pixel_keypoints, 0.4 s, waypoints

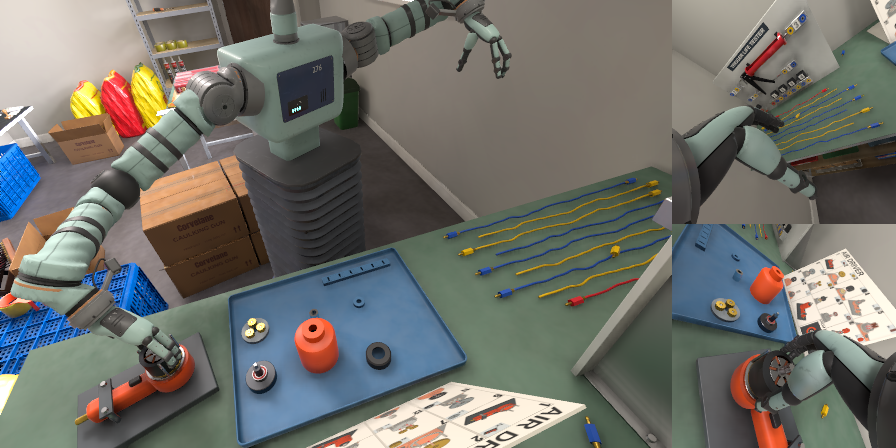R -314 225 578, 10 76 64, 92 18 -35, 67, tips 13 -1 105, 20 79 106, 5 78 105. L 332 -356 762, 10 76 64, -67 -42 61, 81, tips 13 10 103, 18 -89 104, 3 -90 105. Base. Camera 609, -10 -76 -64

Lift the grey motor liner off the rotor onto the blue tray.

R287628500306679496337699504t500506500i500495500m501495500 L651179500 B500500500
